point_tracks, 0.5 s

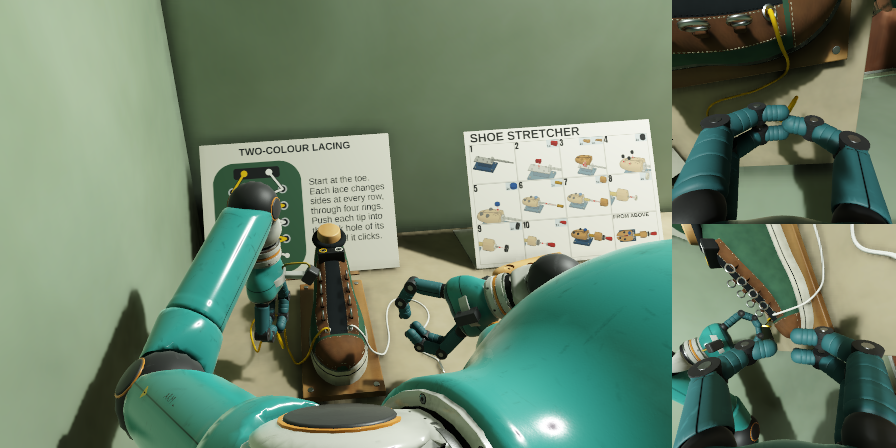R 105 152 826, -77 33 55, 47 88 12, 13, tips 0 -15 130, 12 14 130, -12 14 130. L -102 176 879, 6 86 51, -14 51 -85, 0, tips 0 7 129, 12 -3 130, -12 -2 130. Base. Camera 613, -5 -90 -44
0: (474.9, 302.7, 0.760)
1: (398.7, 313.3, 0.824)
2: (408.4, 331.4, 0.828)
3: (0.000, -0.015, 0.130)
4: (0.012, 0.014, 0.130)
5: (-0.012, 0.014, 0.130)
10: (263.3, 271.5, 0.818)
11: (271.1, 335.5, 0.871)
12: (274.1, 327.1, 0.888)
13: (0.000, 0.007, 0.129)
14: (0.012, -0.003, 0.130)
15: (-0.012, -0.002, 0.130)
base: (0.000, 0.000, 0.000)

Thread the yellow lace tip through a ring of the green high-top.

0: (474.8, 302.6, 0.760)
1: (398.6, 313.2, 0.824)
2: (408.3, 331.4, 0.828)
10: (283.8, 252.1, 0.789)
11: (289.1, 315.3, 0.851)
12: (285.8, 306.8, 0.867)
13: (0.000, 0.003, 0.126)
14: (0.012, 0.000, 0.128)
15: (-0.012, 0.001, 0.128)
